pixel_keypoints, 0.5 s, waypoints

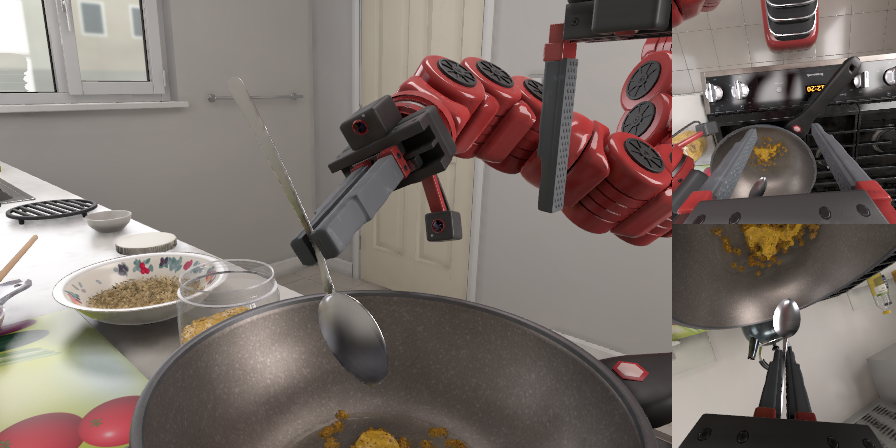R -7 8 281, -41 48 -77, 76 -29 -59, 5. L 179 -13 314, 1 97 25, 68 18 -71, 80. Camera 1176, -1 -97 -26

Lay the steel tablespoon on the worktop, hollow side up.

R507305590427473718433454720 L814158500
